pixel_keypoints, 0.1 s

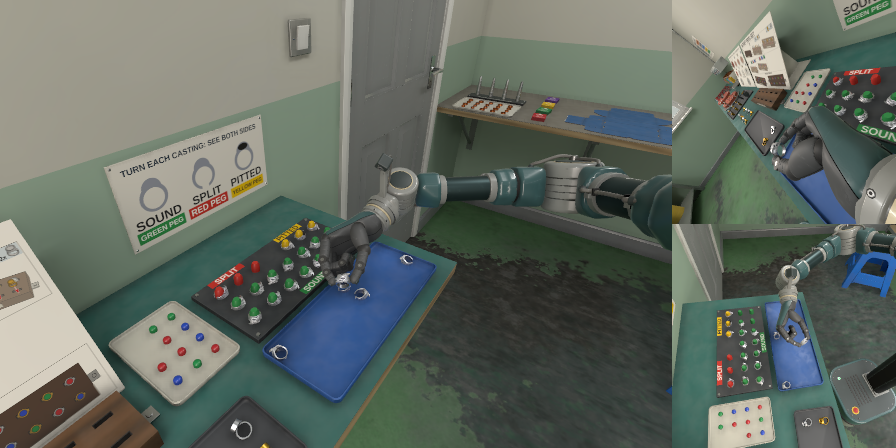R 11 87 609, -3 76 -65, -98 11 18, 11, tips 15 28 124, 15 64 125, 6 44 72, -10 40 64, -22 40 58. Base. Camera 550, 1 -84 -55

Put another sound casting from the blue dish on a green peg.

R506476544510534520494538519t500503499i500498500m500500501r500500500l500500500 B500500500
